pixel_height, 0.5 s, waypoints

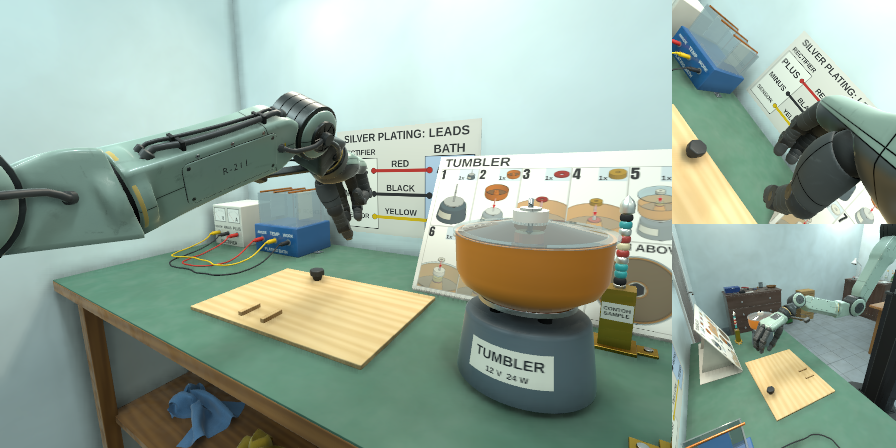R 21 119 675, 25 90 35, 19 -40 90, 39, tips 20 26 149, 31 85 150, 8 85 150, -13 48 80. Camera 272, -1 18 98, 100 4 0

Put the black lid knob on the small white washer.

R317236104456477525496t500503499i500498500m500498499r500500501
